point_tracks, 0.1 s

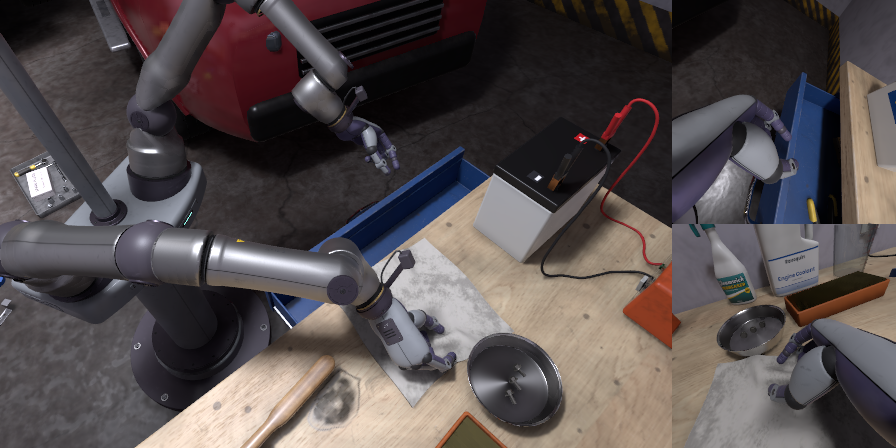R 189 214 763, 69 26 67, 17 85 -51, 14, tips 18 25 136, 25 76 137, 5 35 94, -11 30 84. L 127 -135 1020, 51 86 3, -44 30 -85, 11, tips 17 -28 137, 25 -74 138, 5 -36 99, -11 -31 88. Camera 1654, -2 -60 -80
0: (401.4, 337.4, 0.682)
1: (438.1, 333.7, 0.772)
2: (443.7, 352.4, 0.755)
3: (0.018, 0.025, 0.136)
4: (0.025, 0.076, 0.137)
5: (0.005, 0.035, 0.094)
6: (-0.011, 0.030, 0.084)
10: (362.6, 122.7, 1.016)
11: (386.2, 167.5, 1.007)
12: (390.5, 165.1, 1.033)
13: (0.017, -0.028, 0.137)
14: (0.025, -0.074, 0.138)
15: (0.005, -0.036, 0.099)
16: (-0.011, -0.031, 0.088)

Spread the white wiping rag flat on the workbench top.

0: (403.2, 343.1, 0.682)
1: (438.0, 336.3, 0.774)
2: (444.5, 355.0, 0.758)
3: (0.016, 0.026, 0.136)
4: (0.025, 0.078, 0.138)
5: (0.005, 0.035, 0.095)
6: (-0.011, 0.030, 0.085)
10: (362.7, 122.6, 1.016)
11: (386.3, 167.5, 1.007)
12: (390.6, 165.1, 1.033)
13: (0.016, -0.027, 0.137)
